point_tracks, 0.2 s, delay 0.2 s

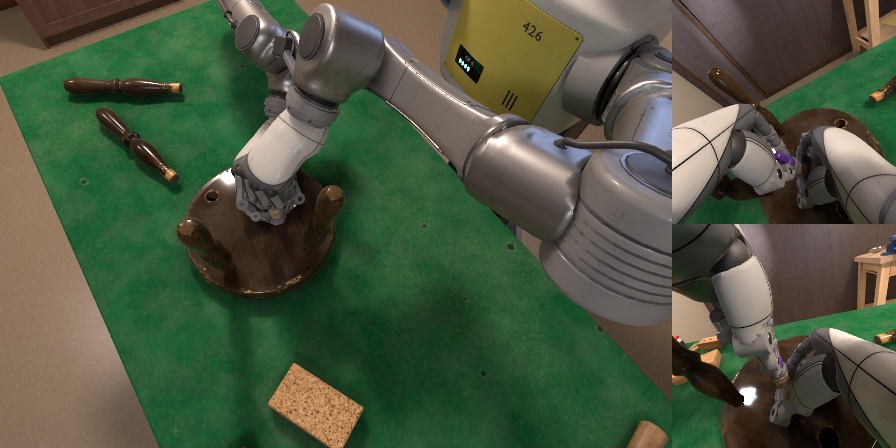R -91 -14 681, 29 92 25, -91 35 -23, 7, tips 17 35 121, 19 67 124, 7 48 68, -11 46 60. L -89 -41 636, -4 47 88, 65 -66 38, 2, tips 17 -39 133, 18 -66 135, 7 -49 68, -11 -47 61. Camera 640, 4 -47 -88
0: (250.6, 139.3, 0.651)
1: (284.7, 211.2, 0.684)
2: (268.5, 217.1, 0.678)
3: (0.017, 0.035, 0.121)
4: (0.019, 0.067, 0.124)
5: (0.007, 0.048, 0.068)
6: (-0.011, 0.046, 0.060)
10: (265.8, 143.0, 0.530)
11: (279.0, 190.0, 0.640)
12: (268.4, 199.7, 0.632)
13: (0.017, -0.039, 0.133)
14: (0.018, -0.066, 0.135)
15: (0.007, -0.049, 0.068)
16: (-0.011, -0.047, 0.061)

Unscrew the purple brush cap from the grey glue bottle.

0: (251.3, 143.2, 0.658)
1: (282.8, 215.1, 0.690)
2: (270.8, 219.4, 0.685)
3: (0.021, 0.067, 0.106)
4: (0.025, 0.036, 0.103)
10: (264.6, 142.8, 0.529)
11: (277.6, 189.8, 0.639)
12: (269.0, 199.3, 0.631)
13: (0.022, -0.080, 0.110)
14: (0.026, -0.022, 0.109)
15: (0.007, -0.049, 0.067)
